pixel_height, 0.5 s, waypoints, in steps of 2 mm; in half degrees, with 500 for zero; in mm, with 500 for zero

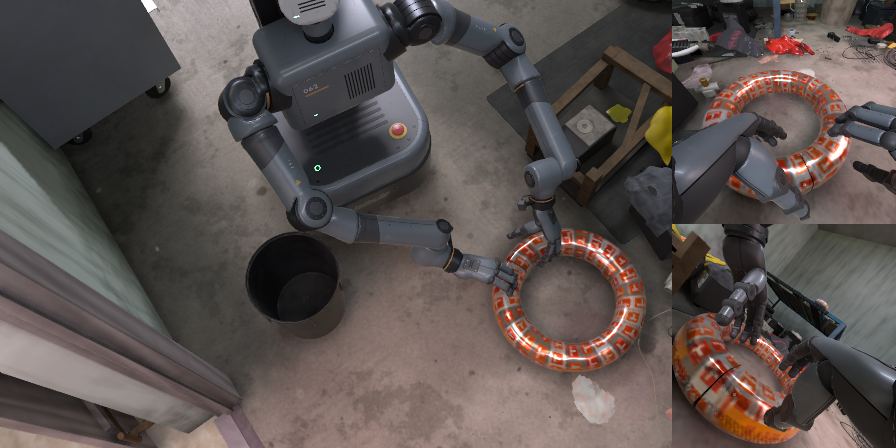R 158 1891 579, 48 84 -24, 80 -54 -28, 58, tips 17 9 124, 27 84 125, 6 84 125, -16 84 121. L 237 1879 663, -51 83 -24, -75 -29 60, 90, tips 17 6 124, 28 -100 125, 6 -100 125, -17 -100 121. Camera 1995, -13 92 37, 99 14 0

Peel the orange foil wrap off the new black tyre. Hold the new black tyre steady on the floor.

R503283030498505500501t500500500i500501500m500500500r500500500 L525256027501500499467t500483500i498518500m500520500r502519500
